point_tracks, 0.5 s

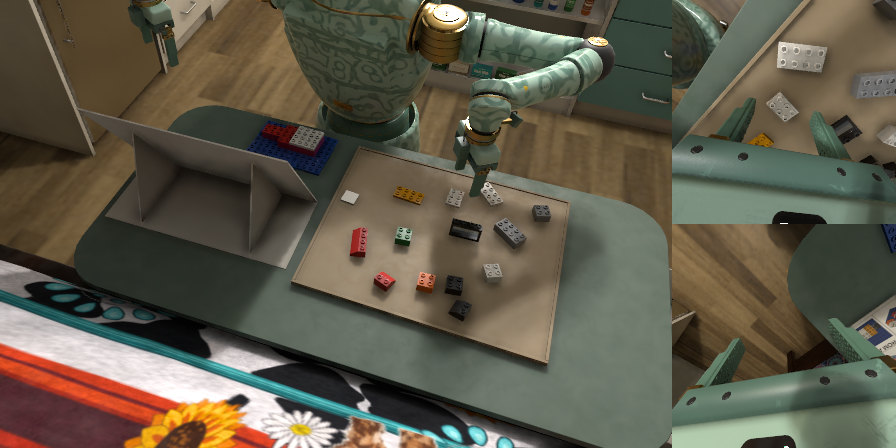R -408 -407 1336, -2 64 77, 64 60 -48, 110. L 285 -99 1246, -3 64 77, 25 75 -61, 72. Base. Camera 957, 2 -64 -77
0: (147.4, -0.8, 1.244)
1: (145.7, 35.5, 1.368)
2: (173.4, 60.7, 1.305)
10: (479.0, 135.2, 1.153)
11: (474.9, 192.3, 1.218)
12: (458.6, 162.4, 1.274)
base: (0.000, 0.000, 0.000)

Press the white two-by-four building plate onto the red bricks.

0: (147.4, -0.7, 1.244)
1: (145.6, 35.6, 1.368)
2: (173.4, 60.8, 1.305)
10: (506.3, 139.1, 1.171)
11: (503.1, 194.6, 1.236)
12: (481.7, 166.0, 1.290)
